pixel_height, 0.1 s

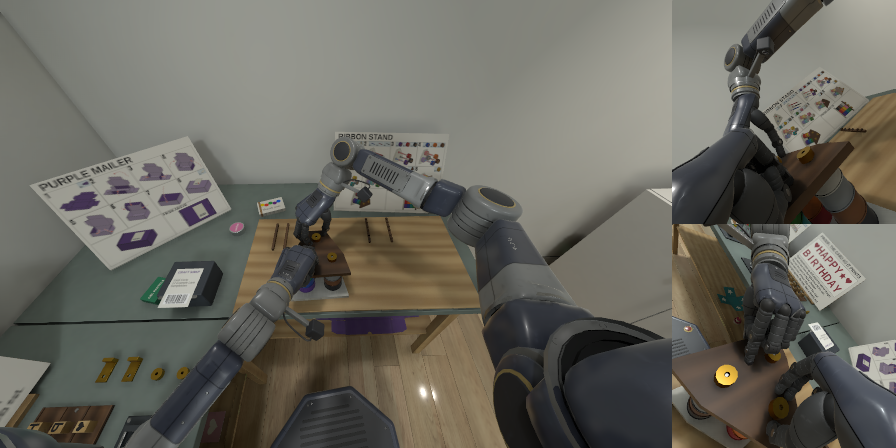R -56 478 398, 1 100 0, -83 0 -55, 32, tips 15 23 124, 24 70 126, 6 70 126, -10 40 66, -21 39 60. L -54 489 315, 21 81 55, -29 59 -75, 0, tips 21 -44 80, 17 -51 125, 6 -44 75, -10 -40 66, -23 -38 59. Base. Camera 642, 0 73 68, 100 0 0

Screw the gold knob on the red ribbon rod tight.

R315235165500463500501t500500500m500500500r500500500l500500500 L314265141498500501500t500500500i500504498m500500500r500500500l500500500 B500500500
